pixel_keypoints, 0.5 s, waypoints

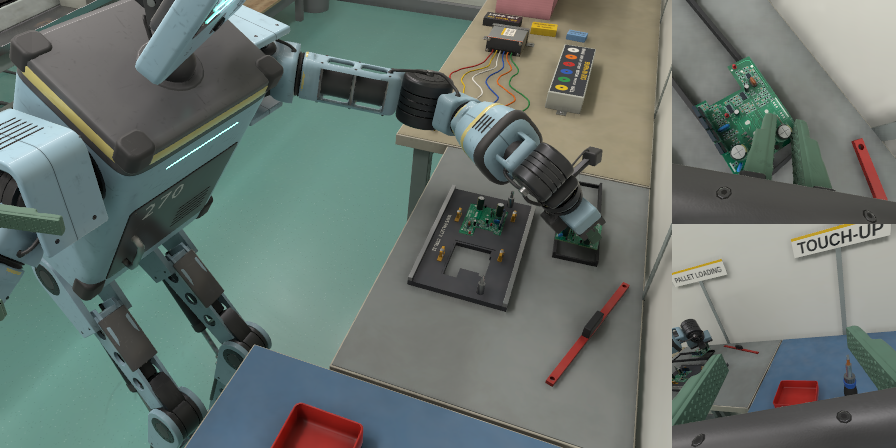R -300 38 624, 99 13 -5, -12 62 -78, 110. L 449 15 1154, 60 46 65, 36 57 -74, 15. Camera 1624, 1 -79 -62

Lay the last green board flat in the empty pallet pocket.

R105532501 L697425528731510492732496488
